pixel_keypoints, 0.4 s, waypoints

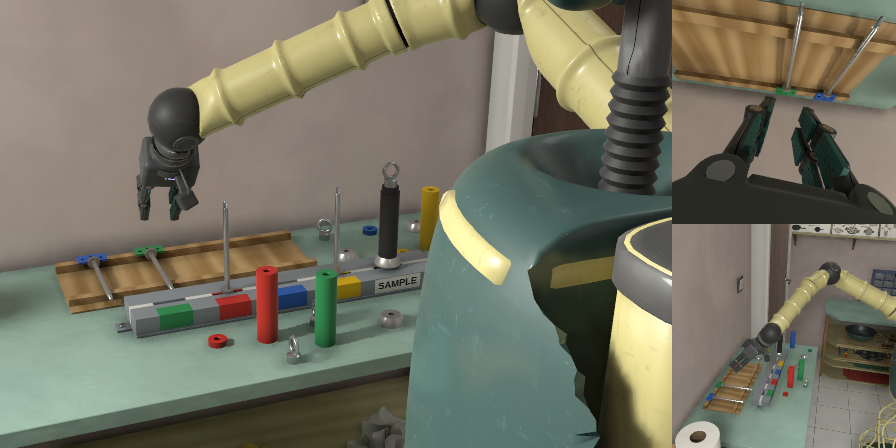R -277 -36 1562, -27 47 84, -95 0 -30, 34. Base. Camera 709, 2 -92 -38

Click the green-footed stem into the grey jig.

R335503532341552531309559529 B500500500
